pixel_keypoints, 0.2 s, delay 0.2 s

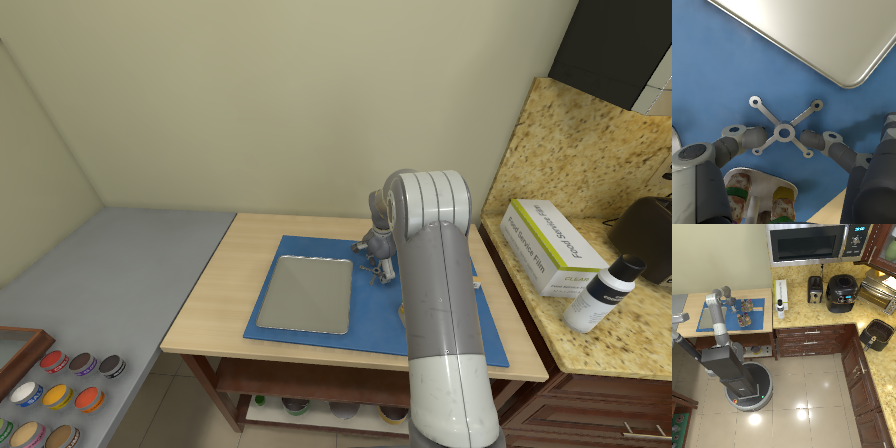R 140 160 968, 0 78 62, -36 -58 73, 40, tips 0 -33 158, 30 124 157, 0 30 160, -30 124 157. Base. Head -2 39. Camera 753, 0 -78 -63

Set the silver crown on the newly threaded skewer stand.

R543529500542575507536561495t500511500i500500500m500490500r500500500 B500500500
